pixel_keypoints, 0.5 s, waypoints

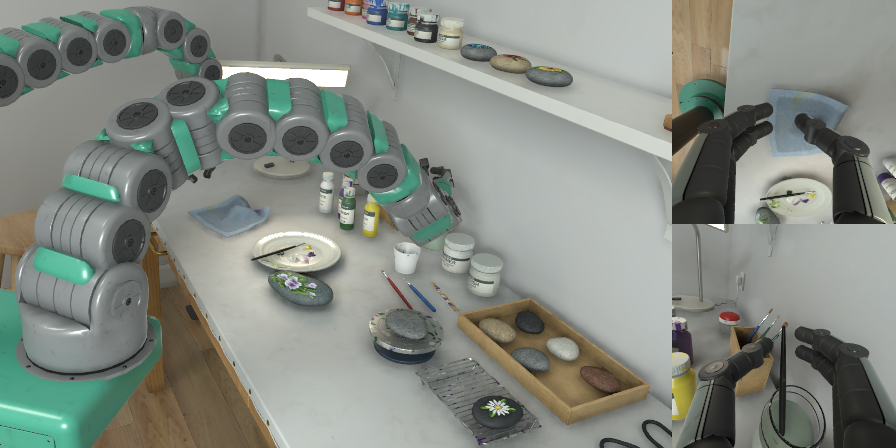R 202 -102 1571, 5 -37 93, 96 -23 -14, 24, tips 0 -21 146, 12 20 147, -12 20 146. L -320 -118 1639, -7 91 41, 76 -21 61, 24, tips 0 21 146, 12 -20 146, -12 -20 146. Camera 697, 7 -91 -42

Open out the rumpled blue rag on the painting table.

R589448463574425466597417465t500500500i500500500m500500500 L363349500370421498356426501t500500500i500500501m500500501
